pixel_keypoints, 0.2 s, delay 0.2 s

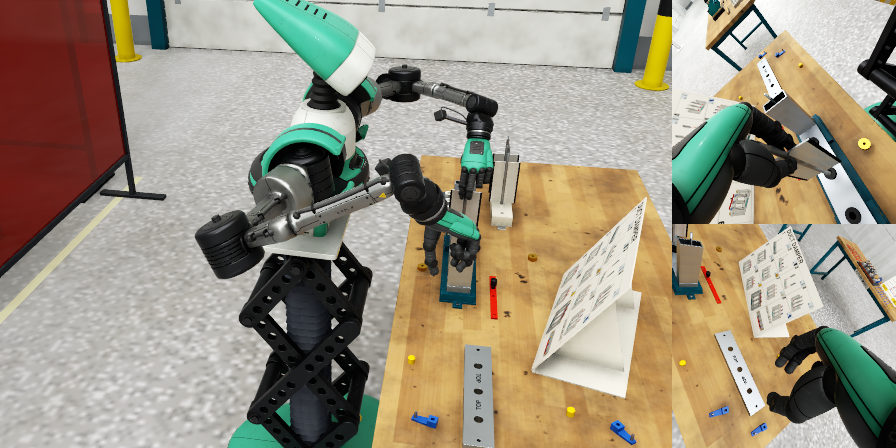R 194 73 1229, -2 87 49, 90 -20 39, 32, tips 15 23 124, 24 71 125, 6 70 125, -10 40 66, -22 39 60. L 329 -78 1763, -1 87 49, 19 -48 86, 2, tips 15 -37 125, 25 -54 126, 7 -54 126, -10 -43 57, -22 -42 52. Base. Camera 1012, 0 -87 -49

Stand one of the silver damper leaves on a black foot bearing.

R615470500595566499622555501t500500500r500500500l500500500 L633388501628452499628455503t500491498i499504499m499506497r500501500l500500500 B500500500
